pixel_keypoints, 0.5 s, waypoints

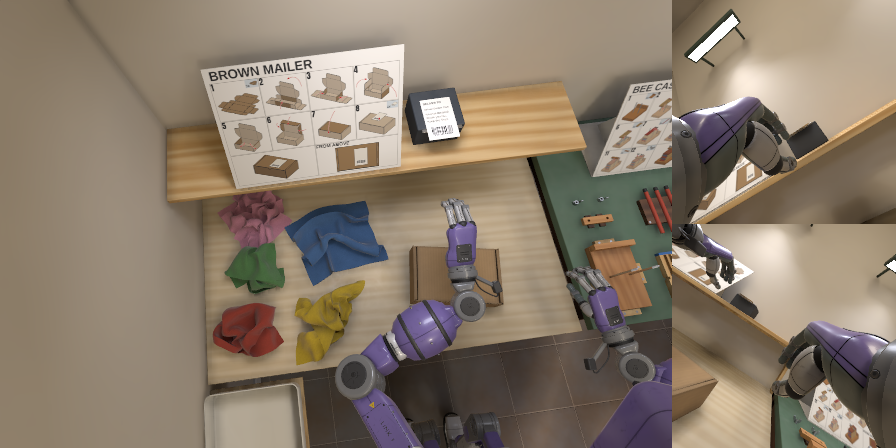R 596 144 1016, -22 -49 84, -19 -83 -53, 30, tips 14 25 124, 21 69 126, 4 69 126, -12 70 122. L 281 -31 960, -11 -70 71, 5 71 70, 30, tips 15 -24 124, 21 -69 125, 4 -69 125, -12 -70 122. Base. Camera 1216, -1 -32 -95

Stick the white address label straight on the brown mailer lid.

R771632500732597502734571498t500500500i500500500 L631464507612419498617394486t500501500i500500500m500499500 B500500500
